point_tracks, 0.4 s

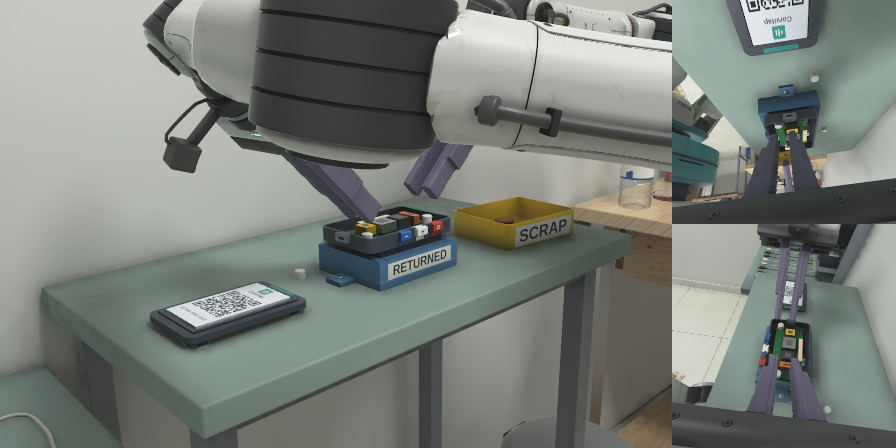R 104 -47 803, -51 82 -26, -65 -18 74, 18. L 25 -19 730, 56 55 62, -65 -18 74, 16. Base. Camera 257, -3 -97 -26
0: (471.4, 103.2, 0.833)
1: (436.0, 184.8, 0.789)
2: (411.9, 180.5, 0.817)
10: (290.2, 134.3, 0.655)
11: (347.0, 202.5, 0.743)
12: (369.6, 207.9, 0.716)
base: (0.000, 0.000, 0.000)

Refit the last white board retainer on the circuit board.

0: (437.3, 100.5, 0.912)
1: (404.4, 174.9, 0.866)
2: (381.4, 170.9, 0.897)
10: (226.3, 138.8, 0.674)
11: (287.6, 204.6, 0.764)
12: (310.8, 210.7, 0.733)
